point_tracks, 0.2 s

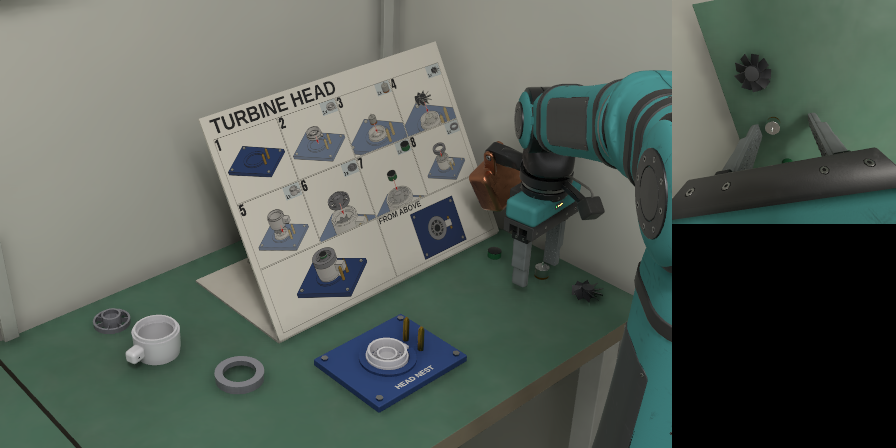R 279 59 1411, 0 86 51, -70 37 -62, 65. Camera 787, -1 -86 -50
0: (543.8, 189.3, 1.350)
1: (552.5, 253.2, 1.437)
2: (517.3, 277.2, 1.384)

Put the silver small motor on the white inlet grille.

0: (544.3, 189.4, 1.350)
1: (544.9, 258.8, 1.424)
2: (526.2, 271.5, 1.397)
